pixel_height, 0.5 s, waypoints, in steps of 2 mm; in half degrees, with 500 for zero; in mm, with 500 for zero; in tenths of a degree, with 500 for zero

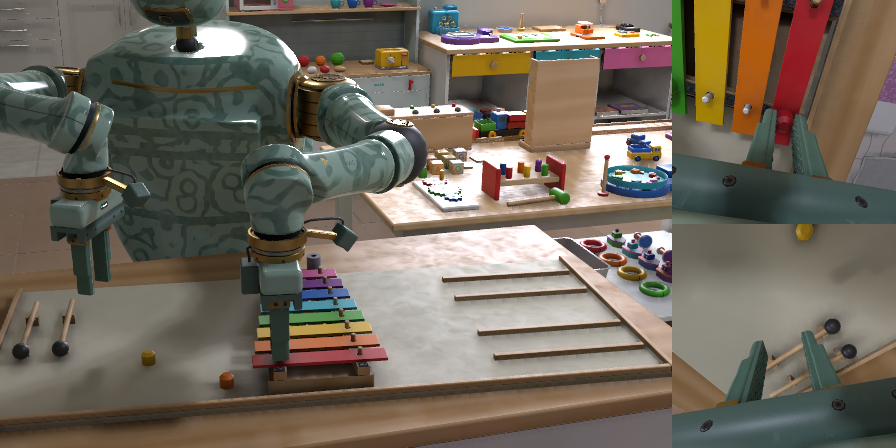R -323 497 1126, 0 100 0, -25 0 -97, 36. L -67 531 1001, 0 100 0, 14 0 -99, 17. Base. Camera 1456, 0 35 94, 100 0 0

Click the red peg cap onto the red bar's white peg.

R093278479500499501500 L279345462501500500515 B500500500
